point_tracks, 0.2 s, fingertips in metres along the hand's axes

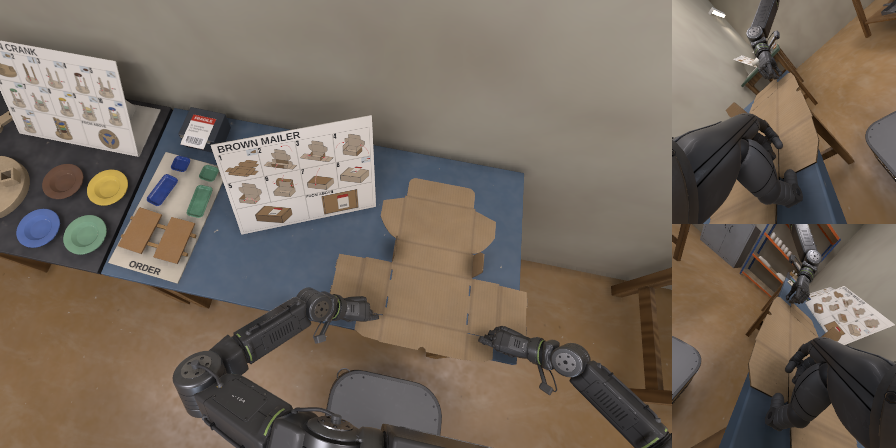R 417 330 1041, -17 28 94, -90 -44 -3, 19, tips 13 18 91, 14 61 91, 5 37 62, -8 34 55, -18 33 50. L 70 261 1064, 17 36 92, -99 6 16, 19, tips 13 -17 91, 14 -61 91, 5 -37 62, -9 -34 56, -18 -33 50. Base. Camera 1098, 1 -36 -93
0: (515.9, 345.4, 0.928)
1: (494.9, 347.6, 1.042)
2: (482.3, 341.5, 1.040)
3 thumb: (0.013, 0.018, 0.091)
4 index: (0.014, 0.061, 0.091)
5 middle: (0.005, 0.037, 0.062)
6 ring: (-0.008, 0.034, 0.055)
7 little: (-0.018, 0.033, 0.050)
10: (355.2, 310.9, 0.954)
11: (353.4, 317.4, 1.067)
12: (367.5, 317.0, 1.061)
13 thumb: (0.013, -0.017, 0.091)
14 index: (0.014, -0.061, 0.091)
15 middle: (0.005, -0.037, 0.062)
16 ring: (-0.009, -0.034, 0.056)
17 little: (-0.018, -0.033, 0.050)
base: (0.000, 0.000, 0.000)

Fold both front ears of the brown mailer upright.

0: (515.7, 345.9, 0.930)
1: (495.0, 348.4, 1.043)
2: (482.4, 342.3, 1.042)
3 thumb: (0.014, 0.018, 0.091)
7 little: (-0.017, 0.033, 0.050)
10: (354.9, 311.4, 0.956)
11: (352.9, 317.9, 1.069)
12: (367.1, 317.5, 1.063)
13 thumb: (0.014, -0.017, 0.091)
15 middle: (0.005, -0.037, 0.063)
17 little: (-0.017, -0.033, 0.050)
